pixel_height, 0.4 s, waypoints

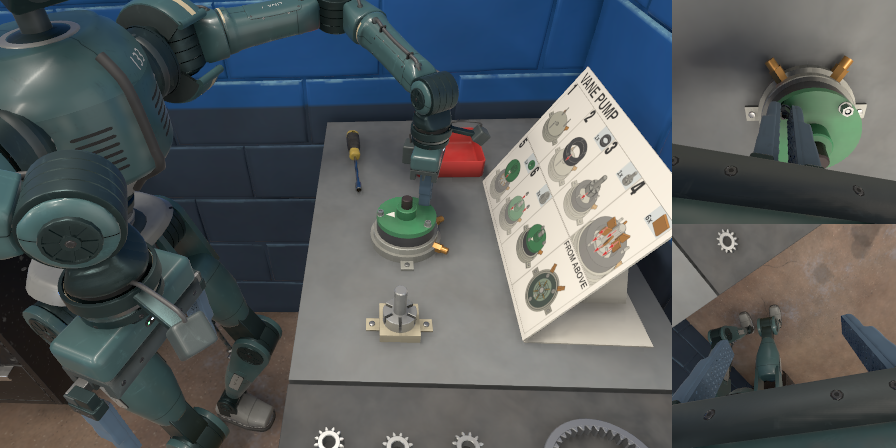R -180 391 235, 0 100 0, -37 0 -93, 110. L 140 555 705, 0 100 -1, -31 -1 -95, 9. Base. Camera 636, -4 66 75, 100 6 0

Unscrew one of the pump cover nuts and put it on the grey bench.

R168379245 L424195081500442500491 B500500500
